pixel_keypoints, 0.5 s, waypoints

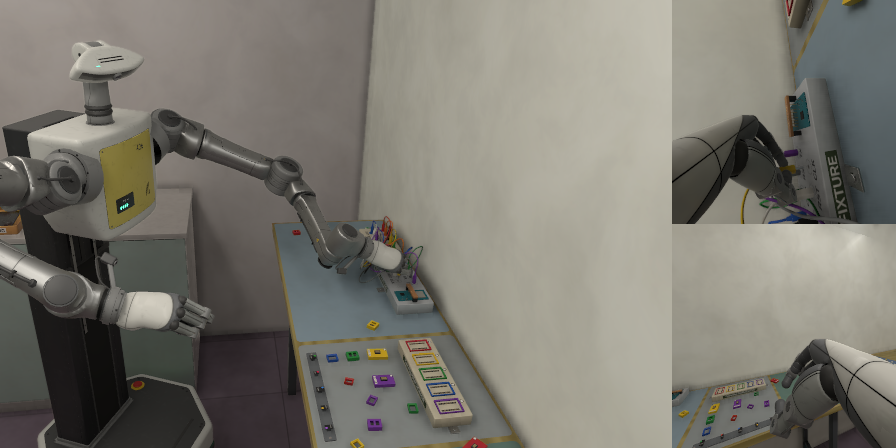R -254 184 1037, 53 43 73, 83 -11 -54, 8, tips 17 33 122, 19 68 124, 7 46 80, -11 44 71. L 195 142 1679, 44 30 85, -83 -22 51, 0, tips 18 -40 122, 19 -61 124, 7 -49 66, -11 -47 59. Base. Camera 901, 5 -90 -42

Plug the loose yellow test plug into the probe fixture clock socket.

R316613500361644499370644502t500500501m500500500r500500500 L547557502559569502564572502t501490497i502509496m500500501r500500500 B500500500
